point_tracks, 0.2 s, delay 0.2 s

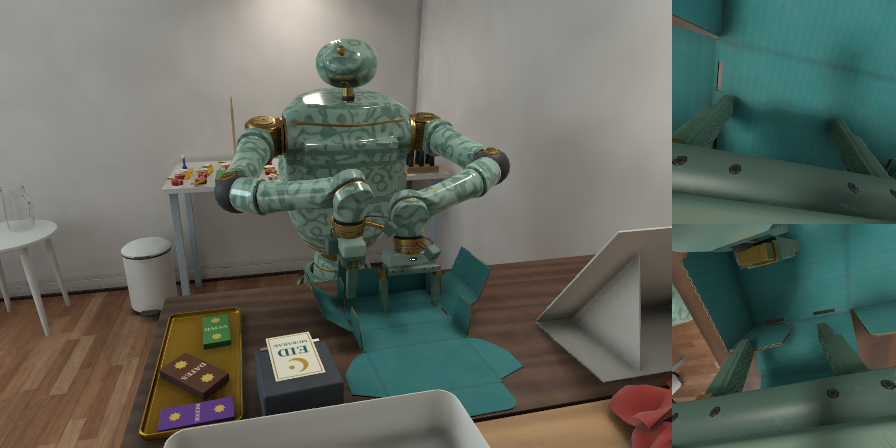R 22 124 950, -2 89 45, 21 44 -87, 72. L 165 177 983, 4 99 16, -98 7 -19, 106. Base. Camera 518, 0 -94 -34
0: (347.3, 231.4, 0.896)
1: (340.6, 269.2, 0.990)
2: (350.5, 292.9, 0.910)
10: (408.1, 249.7, 0.964)
11: (381.9, 305.2, 0.971)
12: (435.4, 299.2, 0.995)
base: (0.000, 0.000, 0.000)

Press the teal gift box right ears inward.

0: (347.6, 234.7, 0.896)
1: (339.2, 268.4, 1.005)
2: (352.9, 301.8, 0.892)
10: (407.9, 256.1, 0.969)
11: (381.5, 311.0, 0.977)
12: (434.9, 305.0, 1.001)
